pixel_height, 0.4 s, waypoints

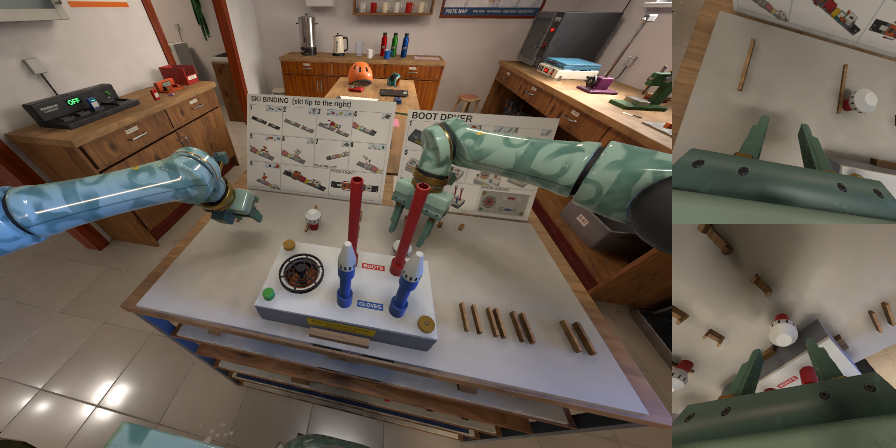R 166 383 362, -17 97 -19, 76 0 -65, 60. L -222 383 424, 9 87 48, 98 0 -18, 42. Base. Camera 493, 0 70 72, 100 0 0

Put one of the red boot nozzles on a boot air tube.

R401248057 L248216108500500500500 B500500500
